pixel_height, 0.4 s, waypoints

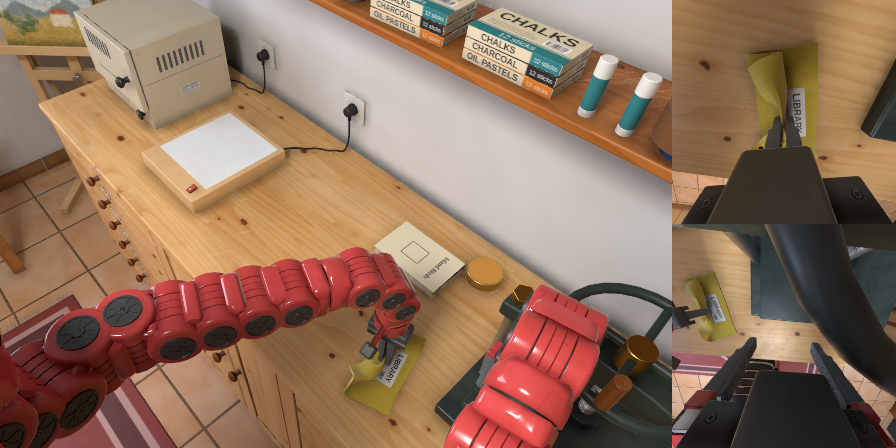R 271 767 315, 0 100 0, 68 0 -73, 80. L 108 967 489, 0 100 -1, 86 0 -51, 5. Camera 1002, 0 75 67, 100 0 0

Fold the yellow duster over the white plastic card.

R506399235500500500500 L385357033500500500495
